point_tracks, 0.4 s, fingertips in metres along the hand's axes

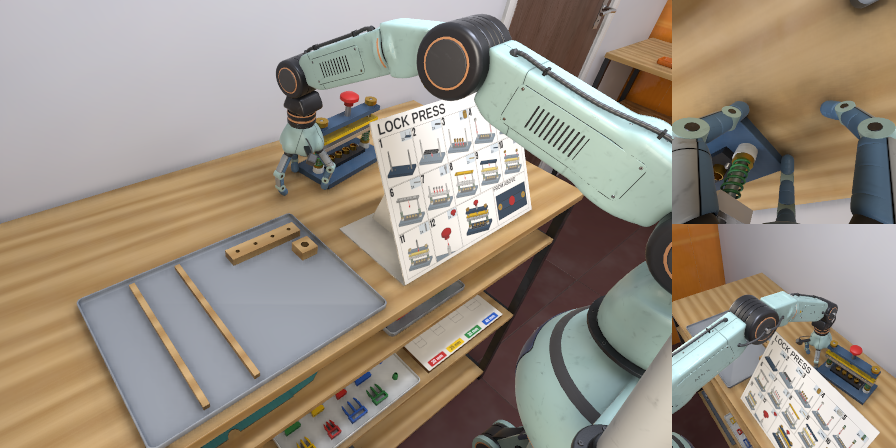R -78 -102 1042, -5 74 68, -97 -19 15, 89, tips 0 -52 147, 47 27 146, -41 30 147. Base. Camera 612, 9 -76 -64
0: (300.7, 133.2, 0.961)
1: (323.9, 183.0, 1.034)
2: (278.4, 174.4, 1.050)
3 thumb: (0.000, -0.052, 0.147)
4 index: (0.047, 0.027, 0.146)
5 middle: (-0.041, 0.030, 0.147)
base: (0.000, 0.000, 0.000)

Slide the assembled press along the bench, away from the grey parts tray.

0: (319.9, 125.8, 0.993)
1: (341.0, 175.2, 1.065)
2: (295.9, 166.5, 1.081)
3 thumb: (0.000, -0.053, 0.147)
4 index: (0.046, 0.027, 0.147)
5 middle: (-0.048, 0.026, 0.147)
base: (0.000, 0.000, -0.001)
